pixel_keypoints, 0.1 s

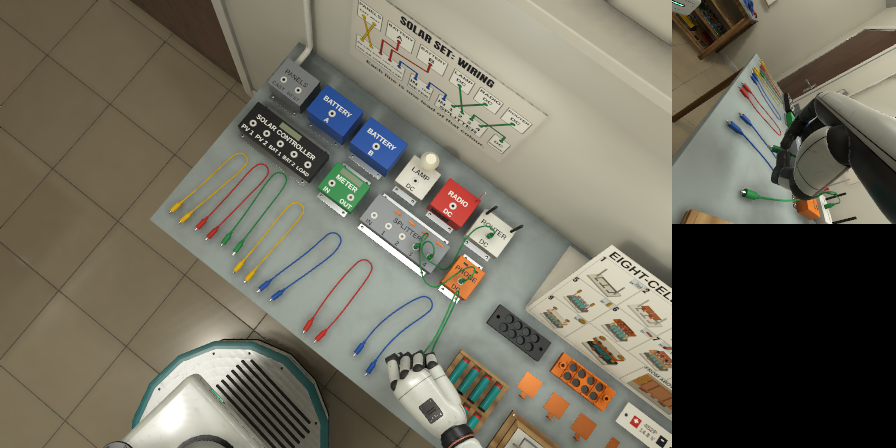R 161 302 1297, 0 -38 93, -70 -66 -27, 0, tips 25 53 154, 26 78 156, 9 64 89, -14 61 79, -31 59 72. Base. Camera 1404, 1 -16 -99

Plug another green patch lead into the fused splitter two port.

R574753503576698499569687496t500504498i500496498m500500500r499500500l501500500 B500500500
